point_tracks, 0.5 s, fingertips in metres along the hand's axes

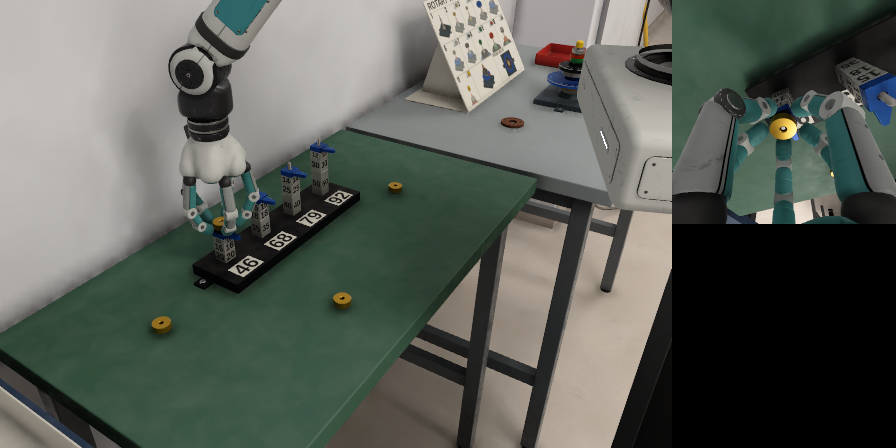R -185 -7 976, 1 85 53, 91 21 -36, 34, tips 0 -25 146, 24 -7 147, 15 20 147, -15 20 146, -24 -8 147. Base. Camera 599, -2 -85 -53
0: (211.1, 150.9, 0.913)
1: (206.2, 215.3, 0.986)
2: (234.4, 222.4, 0.967)
3 thumb: (0.000, -0.025, 0.146)
4 index: (0.024, -0.007, 0.147)
5 middle: (0.015, 0.020, 0.147)
6 ring: (-0.015, 0.020, 0.146)
7 little: (-0.024, -0.008, 0.147)
base: (0.000, 0.000, 0.000)

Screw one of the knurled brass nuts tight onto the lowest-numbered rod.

0: (210.6, 151.2, 0.913)
1: (212.0, 217.1, 0.982)
2: (227.7, 221.2, 0.971)
3 thumb: (0.000, -0.016, 0.147)
4 index: (0.013, -0.004, 0.147)
5 middle: (0.010, 0.014, 0.147)
6 ring: (-0.013, 0.018, 0.146)
7 little: (-0.020, -0.006, 0.146)
